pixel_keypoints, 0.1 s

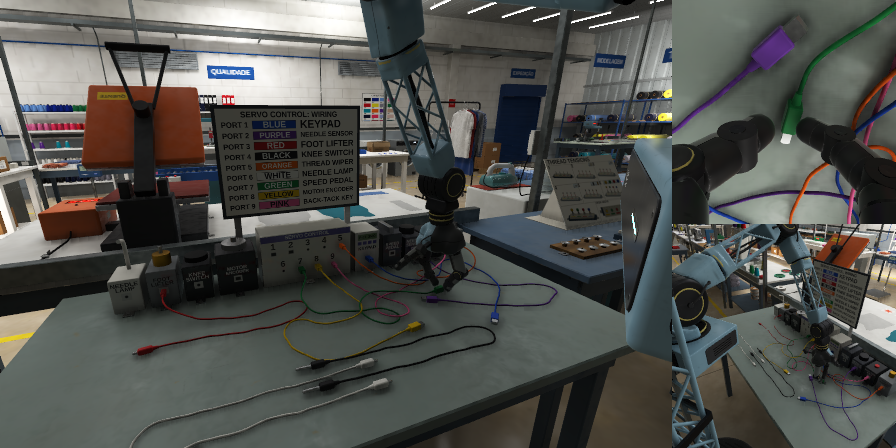R 285 154 879, 13 91 39, -64 -22 74, 16, tips 0 -19 176, 30 125 157, 0 20 180, -30 125 157. Camera 451, -1 -95 -30

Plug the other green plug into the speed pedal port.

R604523499608584502599579496t500501500i500500500m500496498r500499500
